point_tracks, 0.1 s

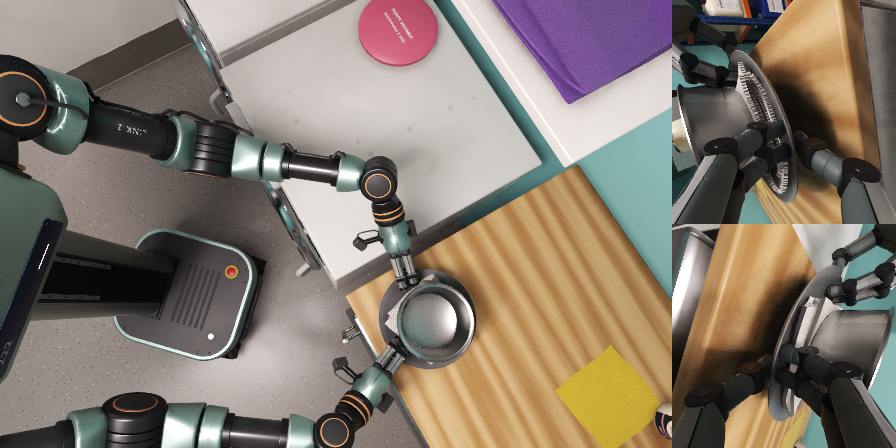R 129 248 895, 58 -49 65, 23 -67 -71, 0, tips 0 -16 146, 12 3 146, -12 -2 145. L 148 119 918, 29 87 40, 0 -42 91, 0, tips 0 14 146, 12 -5 147, -12 1 145. Camera 1023, 0 -18 -98
0: (367.4, 389.9, 0.816)
1: (397.6, 348.5, 0.902)
2: (400.9, 343.8, 0.887)
3: (0.000, -0.016, 0.146)
4: (0.012, 0.003, 0.146)
5: (-0.012, -0.002, 0.145)
10: (392.9, 230.8, 0.869)
11: (406.2, 278.1, 0.927)
12: (407.7, 283.4, 0.909)
13: (0.000, 0.014, 0.146)
14: (0.012, -0.005, 0.147)
15: (-0.012, 0.001, 0.145)

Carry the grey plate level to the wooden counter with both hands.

0: (371.6, 388.3, 0.825)
1: (403.2, 349.8, 0.909)
2: (406.9, 345.3, 0.895)
3: (0.000, 0.009, 0.133)
4: (0.012, -0.015, 0.136)
5: (-0.012, -0.017, 0.136)
10: (405.2, 232.9, 0.876)
11: (415.3, 280.3, 0.934)
12: (416.6, 285.6, 0.916)
13: (0.000, -0.011, 0.132)
14: (0.012, 0.015, 0.136)
15: (-0.012, 0.015, 0.137)
